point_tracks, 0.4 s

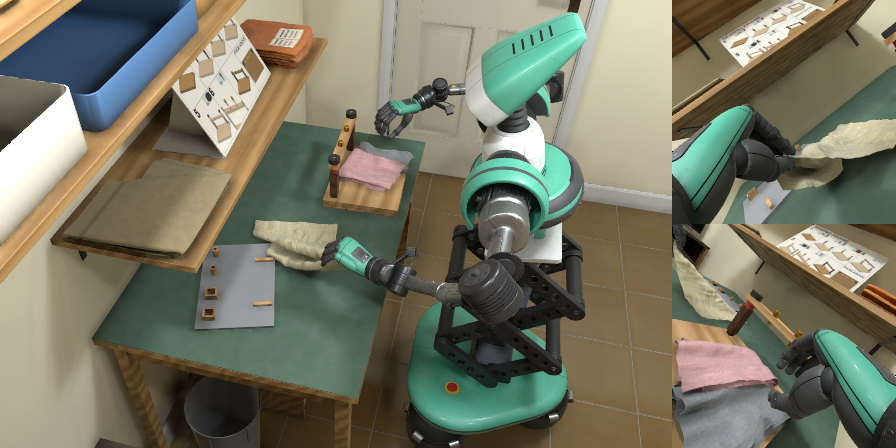R 163 -288 2042, -52 78 36, -73 -18 -66, 29, tips 15 25 124, 21 69 125, 4 69 125, -12 70 122, -27 71 109. L -12 82 1643, -61 22 76, 54 81 20, 0, tips 14 -38 125, 20 -51 126, 4 -47 126, -13 -47 122, -28 -49 109. Base. Camera 1286, 0 -74 -67
0: (407.2, 100.9, 1.999)
1: (391.3, 134.8, 2.058)
2: (380.9, 130.5, 2.025)
3: (0.015, 0.025, 0.124)
4: (0.021, 0.069, 0.125)
5: (0.004, 0.069, 0.125)
6: (-0.012, 0.070, 0.122)
7: (-0.027, 0.071, 0.109)
10: (360.3, 246.1, 1.551)
11: (332.6, 258.0, 1.645)
12: (328.3, 251.8, 1.640)
13: (0.014, -0.038, 0.125)
14: (0.020, -0.051, 0.126)
15: (0.004, -0.047, 0.126)
16: (-0.013, -0.047, 0.122)
17: (-0.028, -0.049, 0.109)
base: (0.000, 0.000, 0.000)

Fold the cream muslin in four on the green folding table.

0: (407.1, 100.9, 1.999)
1: (391.3, 134.8, 2.058)
2: (380.8, 130.5, 2.025)
3: (0.015, 0.024, 0.124)
5: (0.004, 0.070, 0.125)
10: (360.4, 246.2, 1.551)
11: (332.4, 257.7, 1.645)
12: (328.2, 251.4, 1.641)
13: (0.018, -0.062, 0.116)
14: (0.020, -0.037, 0.121)
15: (0.005, -0.042, 0.123)
16: (-0.013, -0.048, 0.122)
base: (-0.020, 0.006, 0.000)
